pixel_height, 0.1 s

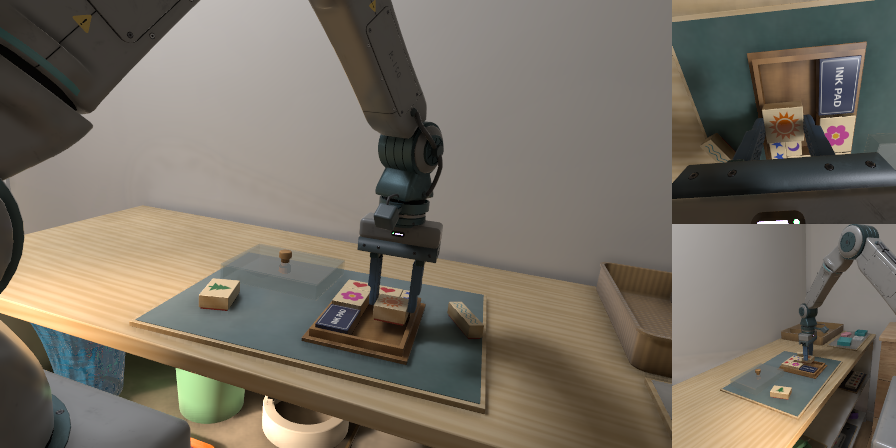R 105 278 633, 0 100 0, -95 0 31, 46. Base. Camera 341, 2 26 97, 100 -7 0

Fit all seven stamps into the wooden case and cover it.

R392303054500500499490 B500500500
